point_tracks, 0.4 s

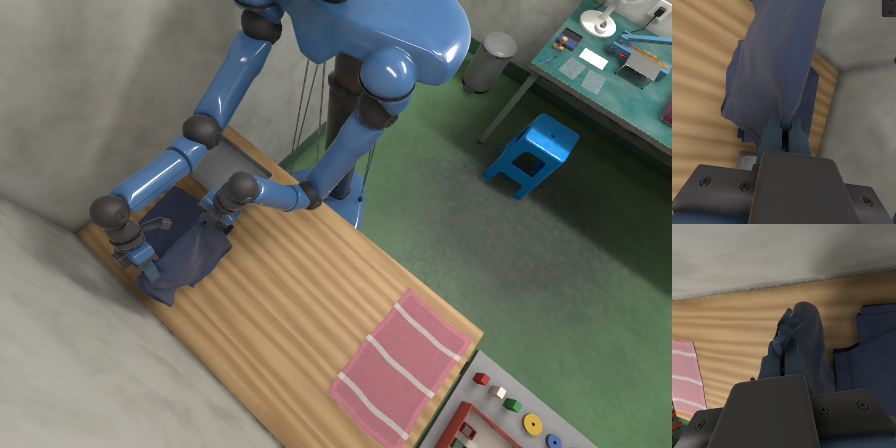R -493 135 868, 1 72 69, -81 -40 42, 9. L -378 -6 933, -68 37 63, -68 -64 -35, 11. Base. Camera 1178, 8 -36 -93
0: (130.4, 243.0, 0.785)
1: (153.5, 276.0, 0.862)
2: (147.3, 271.0, 0.874)
10: (222.5, 203.8, 0.857)
11: (198.7, 217.5, 0.927)
12: (207.6, 224.4, 0.938)
base: (0.000, 0.000, 0.000)

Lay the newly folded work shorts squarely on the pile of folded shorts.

0: (137.6, 236.2, 0.793)
1: (159.5, 269.3, 0.870)
2: (154.0, 265.1, 0.881)
10: (228.6, 198.7, 0.865)
11: (204.8, 212.7, 0.935)
12: (212.3, 218.7, 0.945)
